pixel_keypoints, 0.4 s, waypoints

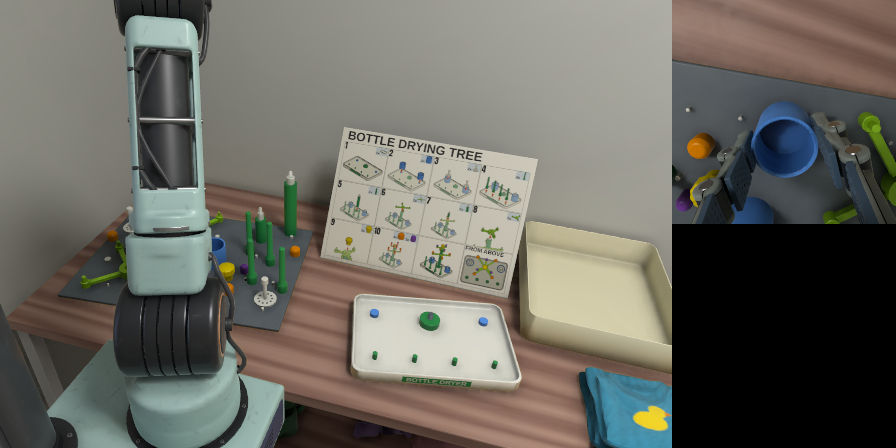R -306 112 1029, -5 82 56, -96 11 -25, 52. Base. Camera 747, 5 -82 -57

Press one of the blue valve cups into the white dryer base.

R349488481373561482339568483 B500500500
